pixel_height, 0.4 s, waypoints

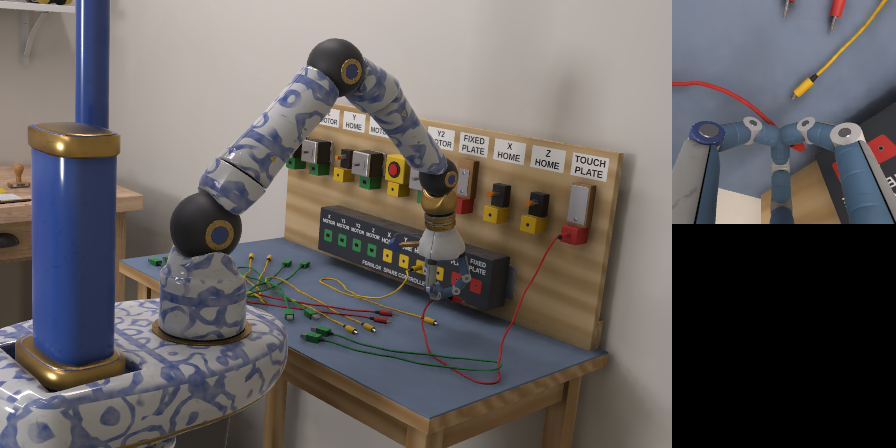R 250 508 1627, 15 98 13, 53 -19 83, 0, tips 0 -11 131, 5 0 134, -5 -1 133. Base. Camera 582, 2 23 97, 100 -7 0

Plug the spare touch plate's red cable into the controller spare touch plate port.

R433282083499505506500t500504497i487495490m513497491 B500500500
